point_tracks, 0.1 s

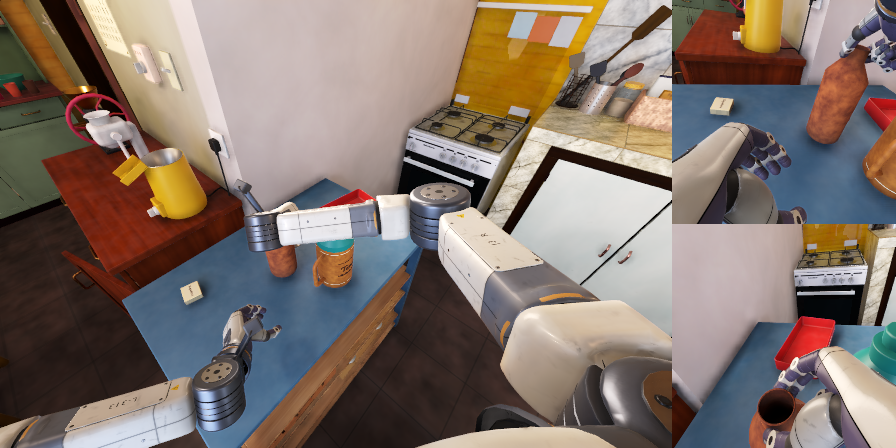R -168 -9 726, -49 21 85, 70 -48 53, 35, tips 15 21 124, 24 71 125, 7 71 125, -10 40 62, -21 40 55. L -159 228 619, 46 15 87, 76 44 -48, 44, tips 15 -17 124, 21 -76 125, 4 -76 125, -13 -77 121, -28 -79 109. Base. Head -21 43. Camera 1469, 0 -73 -68
0: (289.2, 208.6, 0.625)
1: (265.9, 224.5, 0.712)
2: (282.2, 215.0, 0.740)
3: (0.015, 0.021, 0.124)
4: (0.024, 0.071, 0.125)
5: (0.007, 0.071, 0.125)
6: (-0.010, 0.040, 0.062)
7: (-0.021, 0.040, 0.055)
10: (225.2, 330.1, 0.514)
11: (276.2, 328.3, 0.604)
12: (258.9, 311.6, 0.634)
13: (0.015, -0.017, 0.124)
14: (0.021, -0.076, 0.125)
15: (0.004, -0.076, 0.125)
16: (-0.013, -0.077, 0.121)
17: (-0.028, -0.079, 0.109)
base: (0.000, 0.000, 0.000)
head: (-0.368, 0.747)

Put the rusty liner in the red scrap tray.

0: (290.1, 194.5, 0.605)
1: (268.6, 210.8, 0.696)
2: (280.9, 204.1, 0.717)
3: (0.017, 0.044, 0.118)
4: (0.022, 0.058, 0.123)
5: (0.006, 0.060, 0.121)
6: (-0.010, 0.040, 0.059)
7: (-0.021, 0.040, 0.053)
10: (225.2, 330.3, 0.514)
11: (276.2, 328.4, 0.603)
12: (258.8, 311.6, 0.634)
16: (-0.012, -0.077, 0.121)
17: (-0.027, -0.078, 0.110)
head: (-0.367, 0.747)
